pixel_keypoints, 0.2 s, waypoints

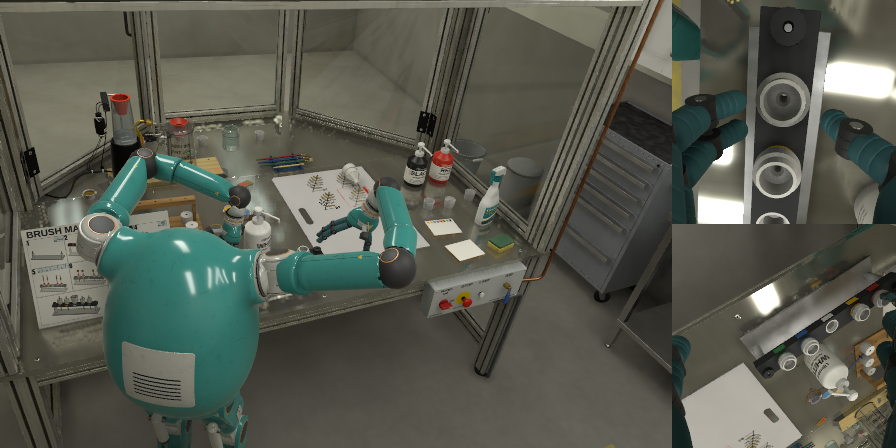R 21 60 1622, -49 64 59, -87 -35 -35, 126, tips 0 -75 146, 12 74 147, -12 74 147. L -360 118 1789, -29 85 44, -47 -52 71, 50, tips 0 34 145, 12 -33 146, -12 -33 147. Base. Camera 1334, 11 -81 -58

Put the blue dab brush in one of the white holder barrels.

R528489500t500500500i500500500m500500500 L396503498384540499392561496t500500499i500500500m500500500 B500500500
